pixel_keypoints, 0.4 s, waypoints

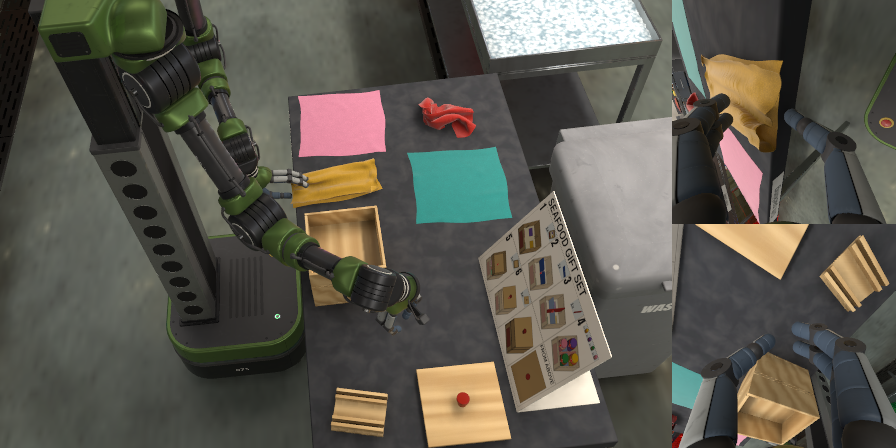R 141 210 1519, 7 57 82, -76 56 -33, 18, tips 0 -18 146, 12 17 147, -12 17 147. L -135 -89 1996, 75 33 57, -66 49 58, 58, tips 0 9 145, 12 -66 147, -12 -65 147. Base. Camera 1566, -7 -58 -81

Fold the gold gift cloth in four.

R563600500570631501555649499t500500500i500500500m500500500 L422428497447462499465438496t500500500i500500500m500500500 B500500500
